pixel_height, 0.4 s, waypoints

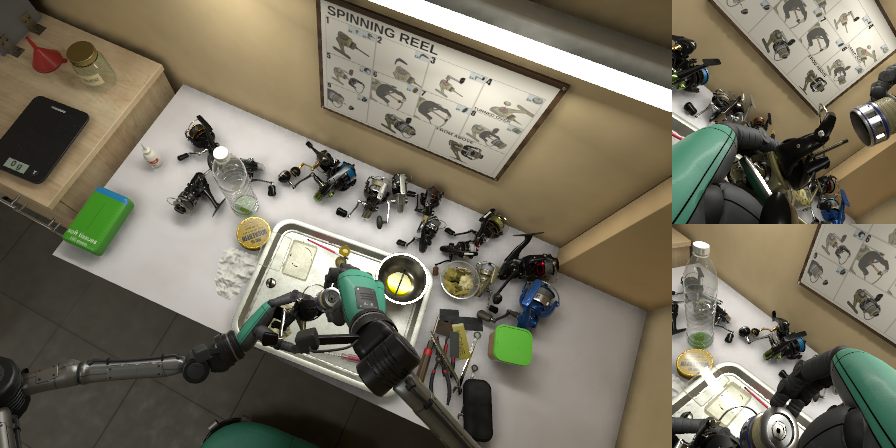R -4 744 153, -34 94 7, 8 -4 100, 33, tips 15 22 124, 24 70 125, 6 70 125, -10 43 56, -22 42 51. L -53 866 124, 99 5 -15, -15 1 -99, 75, tips 15 -1 125, 23 -95 125, 5 -88 125, -10 -43 55, -22 -42 51. Base. Camera 1039, 0 93 36, 100 0 0

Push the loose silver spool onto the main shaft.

R324303285500500500485t501517496i499492498m500491497r500500500l501499501 L306324174500500500485t503461496i498528500m500508500r500500501l500500500 B500500500
